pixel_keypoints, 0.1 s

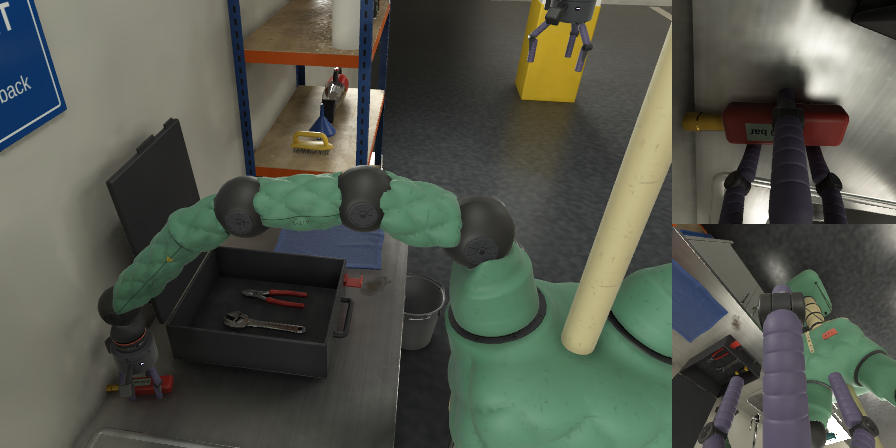R 475 -343 1091, 0 83 56, 99 9 -13, 102. L -408 354 1100, 0 83 56, 81 -33 48, 51. Camera 927, 0 -83 -56

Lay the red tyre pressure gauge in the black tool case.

R734170500690258500749262500 L296671484322720483294740487
